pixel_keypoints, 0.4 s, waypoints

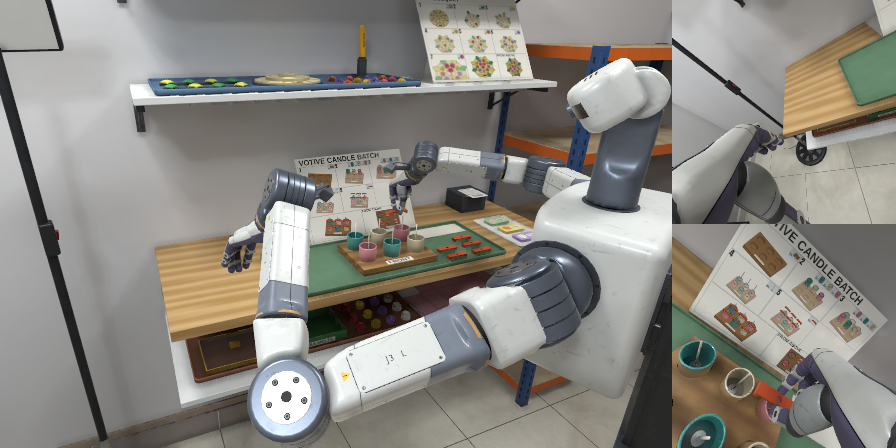R 198 -48 1471, -1 92 39, -41 -36 84, 5, tips 15 32 125, 16 61 126, 7 44 66, -10 42 59, -21 40 54. L -144 98 889, -2 92 39, 73 28 -62, 96, tips 15 12 123, 21 -106 124, 4 -106 125, -12 -107 122, -28 -104 102. Base. Camera 675, 2 -92 -39

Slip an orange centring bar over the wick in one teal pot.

R528426479527482483525479478t501508498i501492498m500500501r500499501l500499501 L422488500445589500407559500 B500500500
